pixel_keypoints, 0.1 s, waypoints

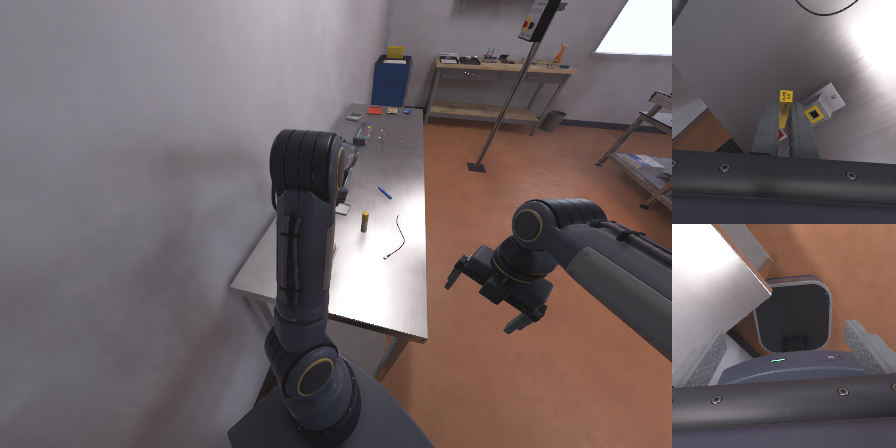R 286 160 449, 0 71 70, 66 53 -53, 110. L -53 -20 735, -32 76 57, 80 -10 59, 9. Base. Camera 1557, 0 -71 -71

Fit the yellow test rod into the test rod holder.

R673566499610585500675654500 L503450468489489481485491485 B500501500
